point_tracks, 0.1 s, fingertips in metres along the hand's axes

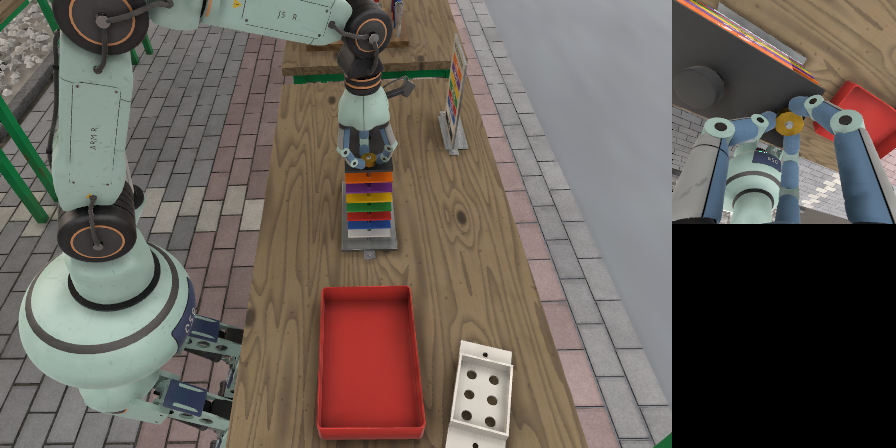R 53 -123 907, 6 68 73, -2 73 -68, 22, tips 0 -16 145, 26 -1 146, -7 14 144. Base. Camera 823, -5 -68 -73
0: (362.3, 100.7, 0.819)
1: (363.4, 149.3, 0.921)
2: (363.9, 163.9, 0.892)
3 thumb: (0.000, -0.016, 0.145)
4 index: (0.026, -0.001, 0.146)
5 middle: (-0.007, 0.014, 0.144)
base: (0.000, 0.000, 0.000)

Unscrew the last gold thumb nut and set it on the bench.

0: (366.4, 100.4, 0.817)
1: (364.2, 151.8, 0.915)
2: (369.5, 160.7, 0.896)
3 thumb: (0.000, -0.006, 0.141)
4 index: (0.000, -0.005, 0.136)
5 middle: (0.003, 0.005, 0.138)
